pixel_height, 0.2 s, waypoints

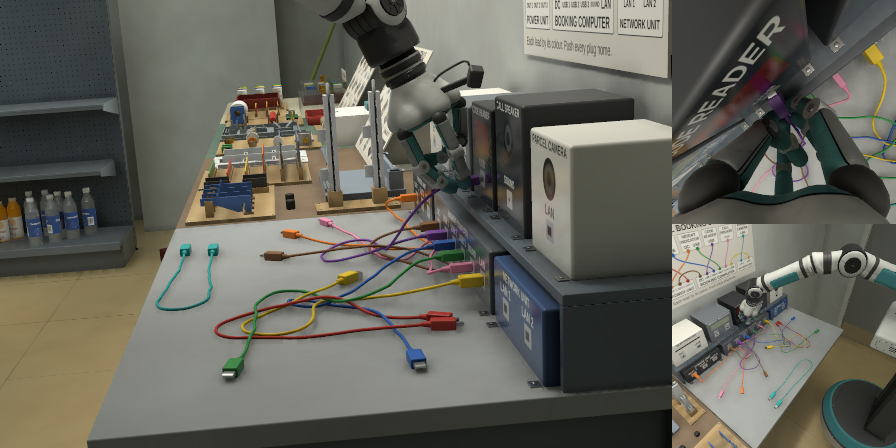R 151 240 1250, 41 91 -2, -91 41 5, 25, tips 0 28 100, 15 -4 149, 10 13 148, -10 14 149, -14 -3 148. Base. Camera 379, -2 23 97, 100 7 0

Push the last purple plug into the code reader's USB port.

R457176139500500500484t500500500i489501494m497495498r504496498l511500494
